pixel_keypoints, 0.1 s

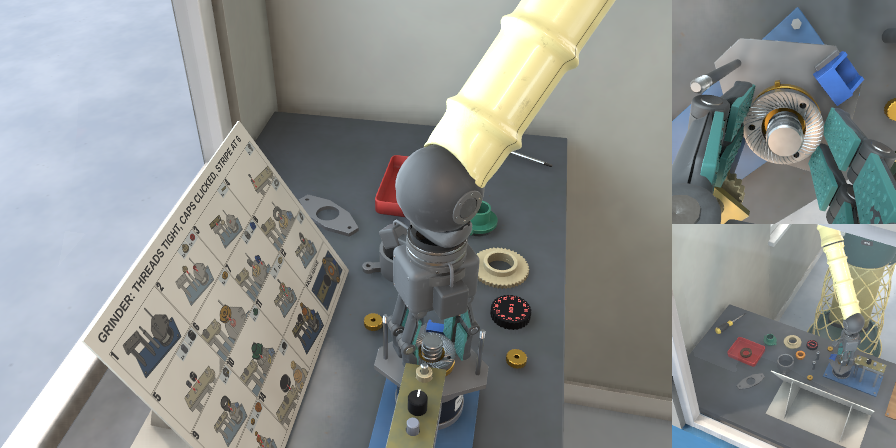R 115 144 834, 5 78 63, 94 -24 22, 55. Base. Camera 760, -5 -78 -63

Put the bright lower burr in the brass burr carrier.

R600567501570688502620665499 B500500500
